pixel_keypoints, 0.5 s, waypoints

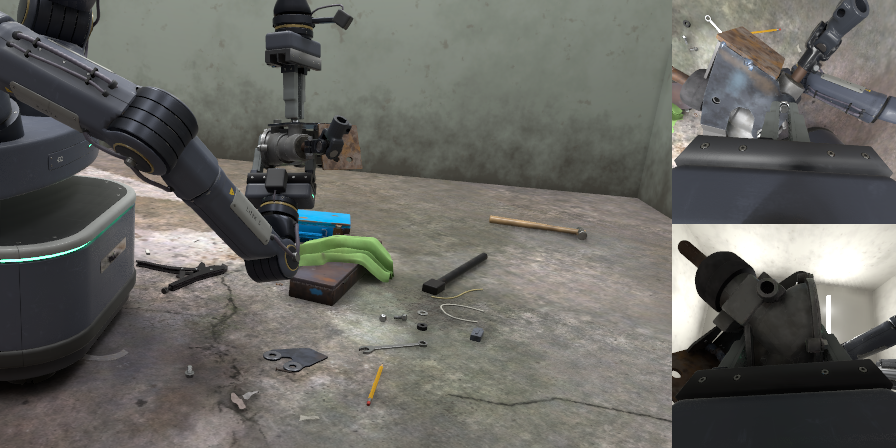R -85 -143 1220, 8 -90 42, -98 -1 17, 77. L -68 -186 1153, 1 100 6, -42 6 -91, 11. Camera 612, 9 -95 -28

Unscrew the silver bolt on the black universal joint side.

R445463500475371501427374500 L457222500451329495465333506
